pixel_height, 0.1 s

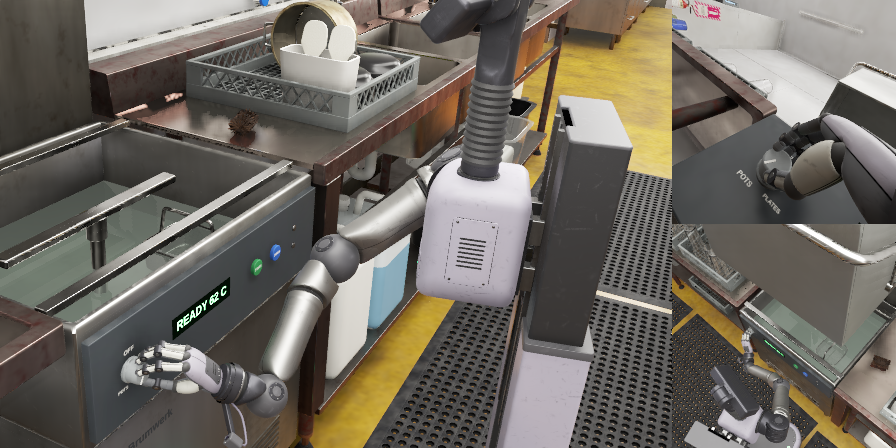R -239 740 953, -99 12 -9, -9 -96 -28, 24, tips 10 22 104, 18 56 105, 2 62 106, -11 56 102. Camera 828, 3 44 90, 100 -7 0

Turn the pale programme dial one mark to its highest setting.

R144372091497502500485t512542476i498477490m502483493r501495499
